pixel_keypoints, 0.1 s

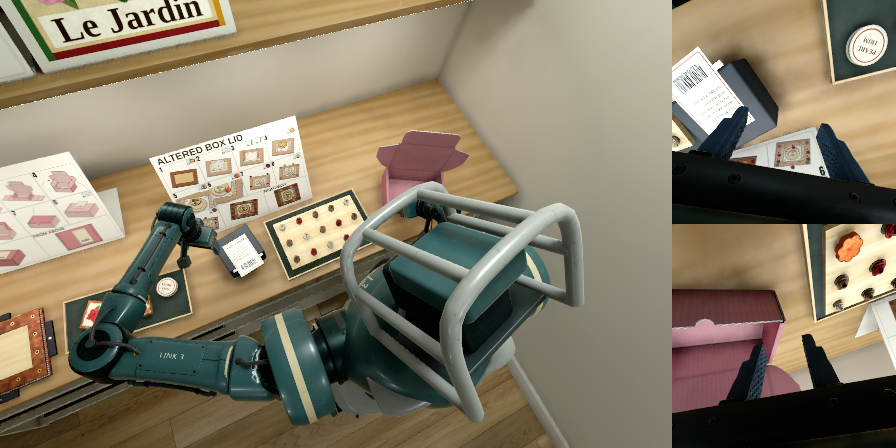R 205 -67 1066, -40 -14 91, -90 25 -36, 40. L -379 68 946, -9 40 91, -99 -16 -3, 76. Base. Camera 1063, 9 -40 -91

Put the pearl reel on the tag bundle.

R586473500 L353510500 B497530510
